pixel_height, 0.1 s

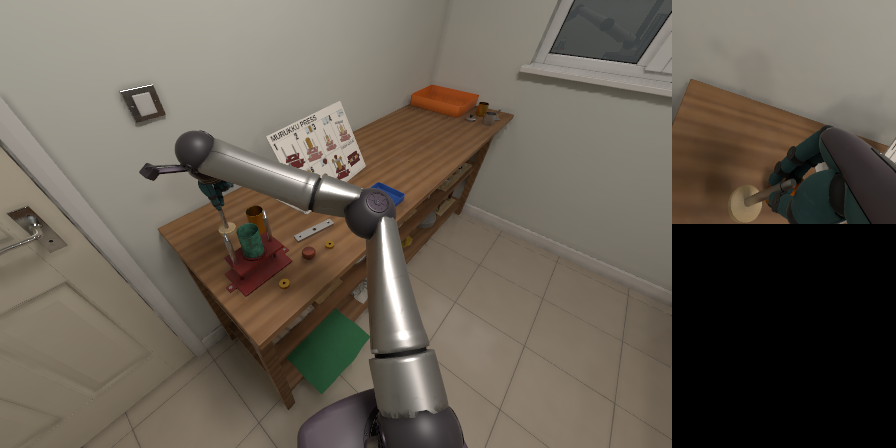R -320 452 562, -1 100 0, -37 0 93, 2, tips 15 37 125, 24 55 126, 6 53 125, -11 43 56, -22 41 51. Base. Camera 649, 0 68 73, 100 0 0

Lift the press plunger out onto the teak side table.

R221218138500499501498t502511497i498491497m500497499r500500500l500500500 B500500500
